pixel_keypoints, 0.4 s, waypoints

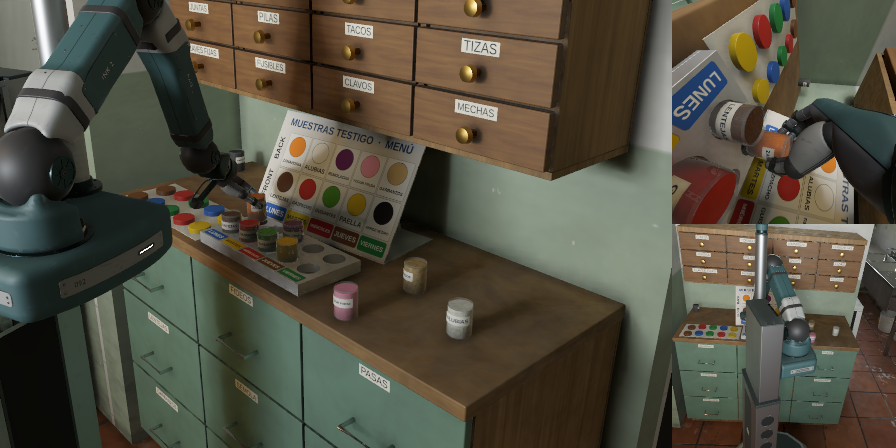R -186 -54 1628, 67 54 52, -39 -35 85, 38, tips 15 22 124, 22 74 125, 4 74 125. Base. Camera 1500, 0 -92 -38

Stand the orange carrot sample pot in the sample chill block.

R380420502420472505415463497t503529491i499481495m500491497 B500500500
